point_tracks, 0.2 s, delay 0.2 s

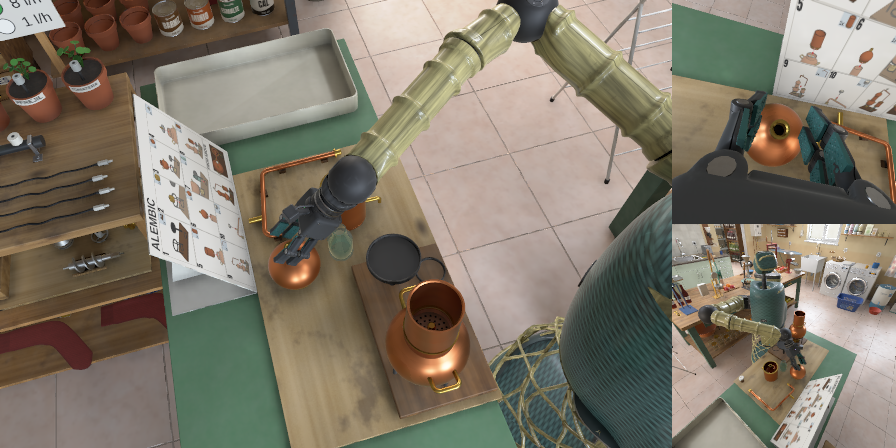R -102 42 1135, -57 52 64, -18 -83 52, 54. Camera 1903, -6 -52 -85
0: (317.3, 212.2, 1.059)
1: (287.6, 259.1, 1.116)
2: (283.0, 228.3, 1.155)

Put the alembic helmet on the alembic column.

0: (317.4, 212.4, 1.059)
1: (286.0, 247.8, 1.130)
2: (284.8, 239.5, 1.141)
